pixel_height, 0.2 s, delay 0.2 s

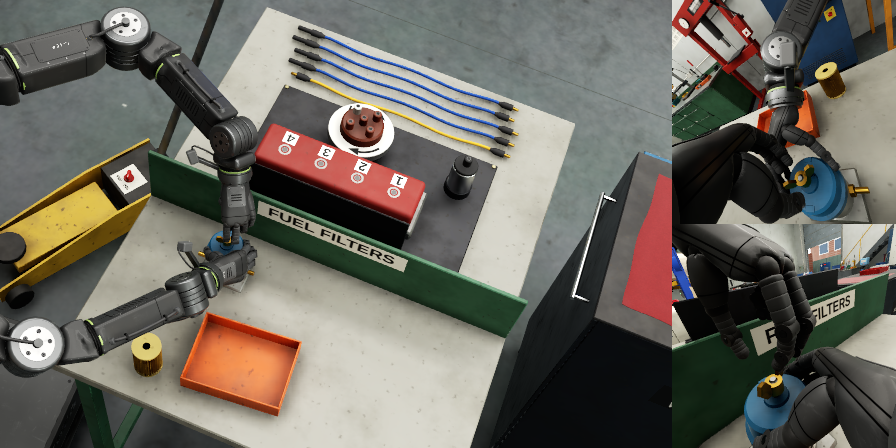R -18 1704 986, -16 64 75, 98 -1 21, 65, tips 13 2 105, 18 79 106, 4 79 105, -10 81 102, -23 76 91. L -16 1642 996, -3 100 6, -18 -7 98, 29, tips 13 -19 104, 20 -61 105, 5 -60 105, -8 -34 56, -18 -33 50. Base. Camera 1800, 10 85 52, 99 -12 0

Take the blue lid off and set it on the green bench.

R225248093500500501485t499535495i499479500m500488500r500493501l500500500 L227237132493505498501t500501500i500500500m500500500r500500500l500500500 B500500500
